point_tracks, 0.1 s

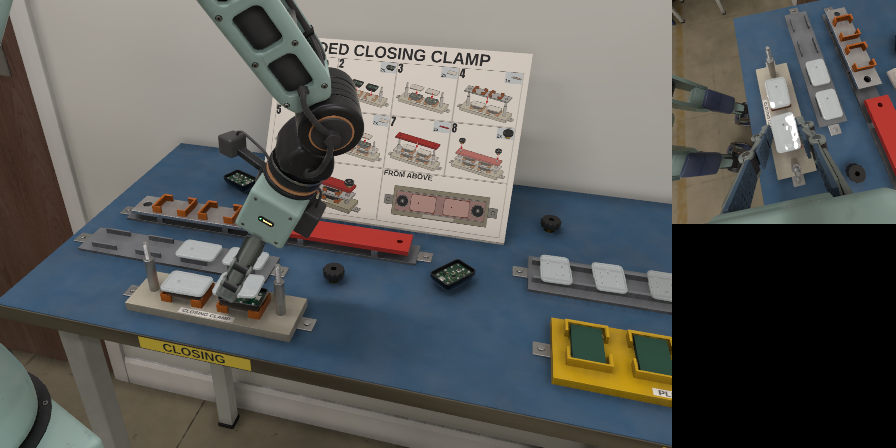R -127 64 778, -42 63 65, 27 -60 75, 42. Base. Camera 549, 0 -84 -54
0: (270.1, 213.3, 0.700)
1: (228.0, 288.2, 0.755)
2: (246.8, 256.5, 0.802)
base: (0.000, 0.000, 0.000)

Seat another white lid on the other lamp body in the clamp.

0: (270.3, 215.1, 0.701)
1: (229.1, 288.2, 0.758)
2: (246.1, 259.4, 0.801)
